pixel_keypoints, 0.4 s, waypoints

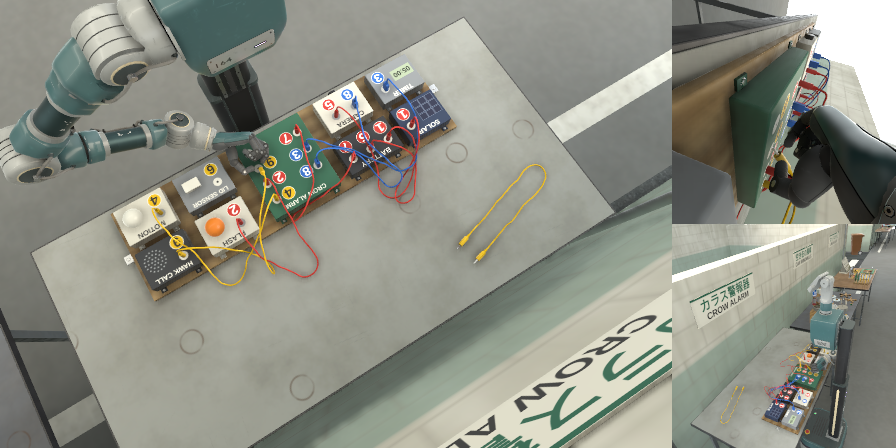R -198 -146 1203, 57 77 28, 76 -63 17, 9, tips 17 29 107, 18 64 108, 6 43 74, -10 40 66, -21 39 59. Base. Camera 1187, 0 -24 -97

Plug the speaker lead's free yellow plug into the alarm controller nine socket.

R391361493417422494424414493t500500500i500500500m500500500r500500500l500500500 B500500500
